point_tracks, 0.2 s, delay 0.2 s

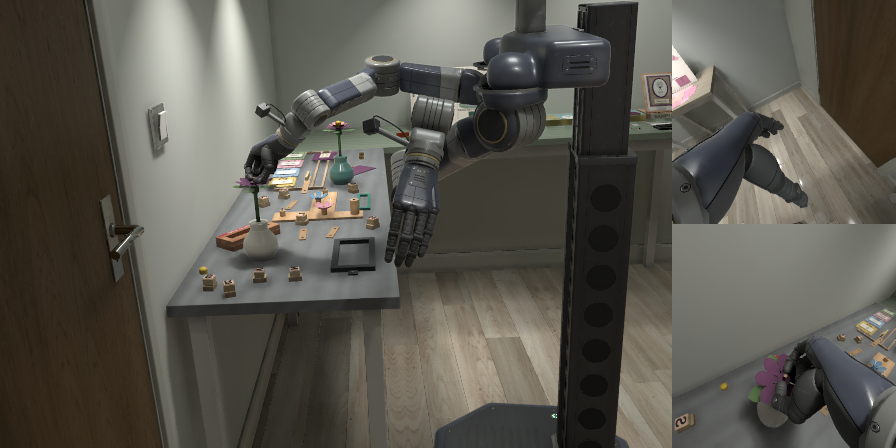R -198 -95 1593, -33 94 7, -56 -26 79, 6, tips 19 31 107, 19 60 108, 6 45 63, -10 43 57, -22 41 51. L 99 33 1149, -22 90 38, 9 -36 93, 96, tips 15 12 123, 21 -106 124, 4 -106 125, -13 -107 122, -28 -104 102. Base. Camera 589, -6 -95 -32
0: (268.2, 135.7, 1.584)
1: (254.6, 184.5, 1.583)
2: (249.7, 182.3, 1.603)
3: (0.019, 0.031, 0.107)
4: (0.019, 0.060, 0.108)
5: (0.006, 0.045, 0.063)
6: (-0.010, 0.043, 0.057)
7: (-0.022, 0.041, 0.051)
10: (410.9, 177.7, 1.104)
11: (392.8, 229.5, 1.203)
12: (391.8, 255.8, 1.095)
13: (0.015, 0.012, 0.123)
14: (0.021, -0.106, 0.124)
15: (0.004, -0.106, 0.125)
16: (-0.013, -0.107, 0.122)
17: (-0.028, -0.104, 0.102)
base: (0.000, 0.000, 0.000)

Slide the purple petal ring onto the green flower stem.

0: (268.2, 135.7, 1.584)
1: (254.8, 184.6, 1.582)
2: (249.6, 182.2, 1.603)
3: (0.019, 0.030, 0.107)
4: (0.019, 0.061, 0.108)
6: (-0.010, 0.043, 0.056)
7: (-0.021, 0.040, 0.052)
10: (411.0, 177.8, 1.103)
11: (392.8, 229.5, 1.202)
12: (391.9, 255.9, 1.095)
